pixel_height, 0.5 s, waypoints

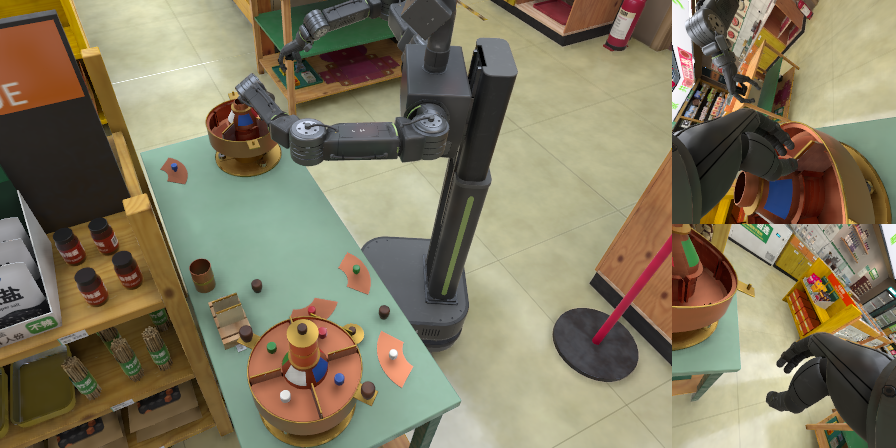R -152 965 1645, 0 100 0, -96 0 27, 34, tips 12 16 104, 20 62 105, 5 63 106, -8 34 56, -18 32 50. L -221 967 1364, -21 97 15, -39 6 -92, 10, tips 12 -28 104, 20 -51 105, 6 -51 105, -9 -34 56, -19 -34 49. Base. Camera 1170, 1 74 68, 100 -1 0

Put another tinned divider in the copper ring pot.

R289053262500500500500t500500500i500500500m500500500l500501500 L264113259496457490501t500501500i500500500m499500500r500500499l500500499 B500500500
